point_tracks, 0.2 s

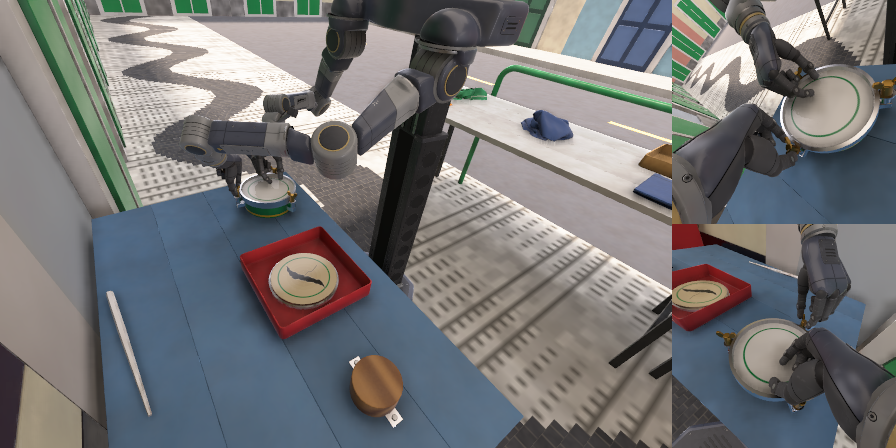R -196 -145 957, 28 90 33, -67 43 -61, 13, tips 20 27 123, 17 65 124, 6 43 73, -10 41 65, -21 40 58. L -290 -104 876, -7 76 64, -6 64 -77, 9, tips 18 -31 125, 15 -64 126, 6 -44 74, -10 -40 66, -22 -39 60. Base. Camera 577, 7 -77 -64
0: (259.1, 139.5, 0.917)
1: (276.9, 175.5, 0.967)
2: (268.7, 179.0, 0.947)
3: (0.020, 0.027, 0.123)
4: (0.017, 0.065, 0.124)
5: (0.006, 0.043, 0.073)
6: (-0.010, 0.041, 0.065)
7: (-0.021, 0.040, 0.058)
10: (228.2, 149.0, 0.799)
11: (233.1, 189.9, 0.865)
12: (236.2, 184.5, 0.887)
13: (0.018, -0.031, 0.125)
14: (0.015, -0.064, 0.126)
15: (0.006, -0.044, 0.074)
16: (-0.010, -0.040, 0.066)
17: (-0.022, -0.039, 0.060)
base: (0.000, 0.000, 0.000)

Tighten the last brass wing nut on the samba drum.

0: (259.3, 142.4, 0.923)
1: (278.3, 177.3, 0.977)
2: (267.7, 182.0, 0.951)
3: (0.016, 0.021, 0.124)
4: (0.016, 0.073, 0.125)
10: (228.8, 149.3, 0.801)
11: (234.3, 189.5, 0.869)
12: (236.3, 185.7, 0.885)
13: (-0.004, -0.037, 0.120)
14: (0.017, -0.051, 0.122)
16: (-0.010, -0.040, 0.067)
17: (-0.021, -0.039, 0.060)
